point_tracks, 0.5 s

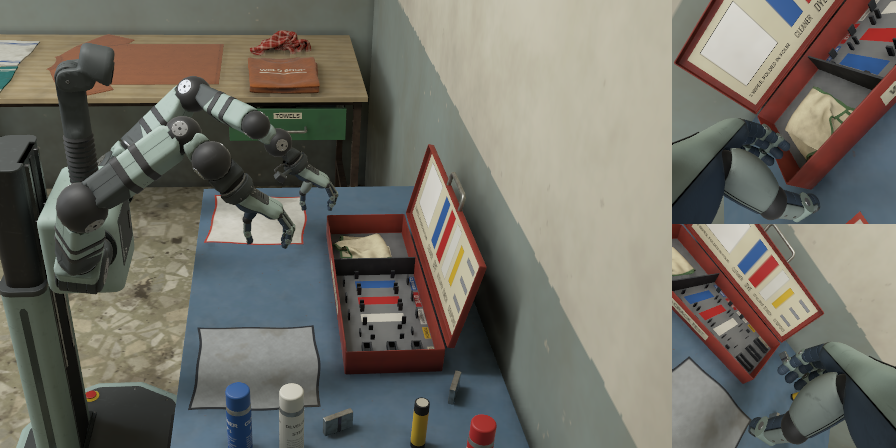R -134 28 1532, -3 85 52, 100 -2 9, 53, tips 12 7 104, 18 72 106, 3 73 105, -11 73 102. L -49 -46 2034, -2 86 51, -100 2 -8, 53, tips 13 -6 105, 17 -72 105, 4 -72 105, -10 -73 102. Base. Camera 1132, 3 -86 -52
0: (264.9, 182.9, 1.470)
1: (247.1, 237.7, 1.529)
2: (284.9, 237.0, 1.535)
3: (0.012, 0.007, 0.104)
4: (0.018, 0.072, 0.106)
5: (0.003, 0.073, 0.105)
6: (-0.011, 0.073, 0.102)
10: (316.4, 163.5, 1.972)
11: (301.9, 205.6, 2.031)
12: (330.3, 204.9, 2.037)
13: (0.013, -0.006, 0.105)
14: (0.017, -0.072, 0.105)
15: (0.004, -0.072, 0.105)
16: (-0.010, -0.073, 0.102)
base: (0.000, 0.000, 0.000)

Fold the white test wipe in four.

0: (267.0, 184.0, 1.471)
1: (248.9, 238.7, 1.530)
2: (286.6, 238.0, 1.536)
3: (0.013, 0.007, 0.105)
6: (-0.011, 0.072, 0.102)
10: (317.6, 164.4, 1.973)
11: (303.0, 206.4, 2.032)
12: (331.2, 205.8, 2.038)
13: (0.013, -0.007, 0.105)
16: (-0.010, -0.072, 0.102)
base: (-0.062, 0.025, 0.000)
